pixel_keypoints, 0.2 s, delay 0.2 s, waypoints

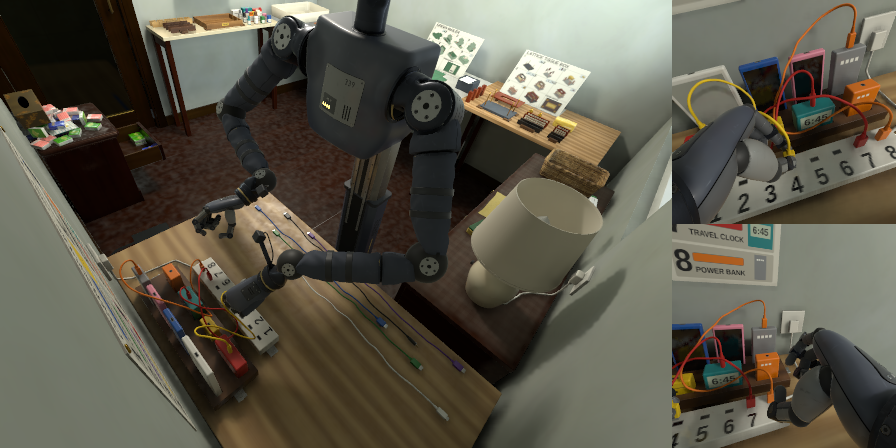R -350 40 896, -27 96 9, -87 -21 -44, 18, tips 17 24 106, 17 70 108, 6 43 74, -10 40 66, -21 40 60. L -279 200 848, -49 37 79, 67 -42 62, 0, tips 15 -36 125, 16 -55 126, 7 -45 63, -10 -43 56, -22 -42 51. Base. Camera 856, 12 -68 -72

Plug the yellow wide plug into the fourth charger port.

R386458499384522501366518497t500499501i500500500m500500499r500500500l500500499 L409598504399607505391615499t501487496i502514495m500500500r500501500l501500500 B500500500
